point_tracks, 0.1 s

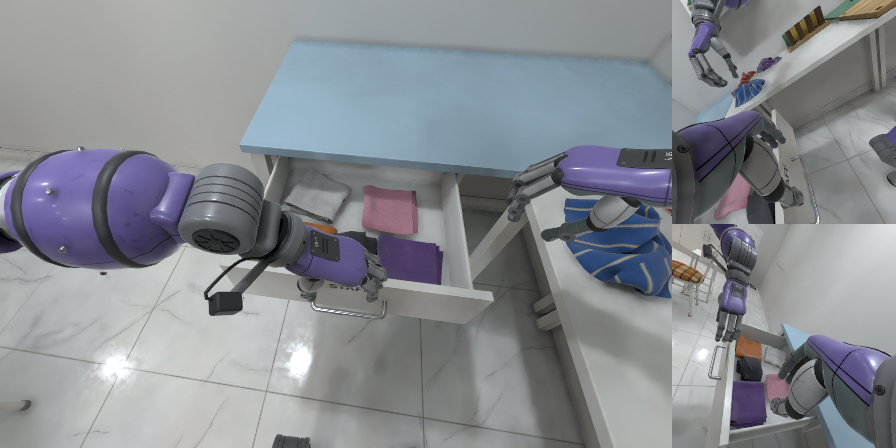R 256 -3 365, -14 48 86, -77 -60 22, 30, tips 15 24 124, 21 69 125, 4 70 125, -12 70 121. L 5 105 425, 4 57 82, -100 5 1, 75, tips 15 -4 124, 21 -94 126, 4 -95 125, -13 -95 122. Base. Head 9 54. Camera 1267, 0 -58 -81
0: (631.0, 157.1, 0.261)
1: (552.3, 232.9, 0.360)
2: (516.6, 209.5, 0.370)
3: (0.015, 0.024, 0.124)
4: (0.021, 0.069, 0.125)
5: (0.004, 0.070, 0.125)
6: (-0.012, 0.070, 0.121)
10: (335.2, 254.4, 0.327)
11: (306.8, 294.5, 0.426)
12: (370.2, 291.4, 0.425)
13: (0.015, -0.004, 0.124)
14: (0.021, -0.094, 0.126)
15: (0.004, -0.095, 0.125)
16: (-0.013, -0.095, 0.122)
base: (0.000, 0.000, 0.000)
head: (0.151, 0.948)

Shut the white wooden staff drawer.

0: (631.0, 157.0, 0.261)
1: (552.4, 232.9, 0.359)
2: (516.5, 209.5, 0.370)
5: (0.004, 0.070, 0.126)
6: (-0.013, 0.069, 0.122)
10: (325.7, 256.7, 0.328)
11: (313.0, 296.5, 0.429)
12: (361.6, 288.6, 0.427)
13: (0.015, -0.017, 0.124)
14: (0.021, -0.083, 0.126)
15: (0.004, -0.083, 0.125)
16: (-0.013, -0.084, 0.122)
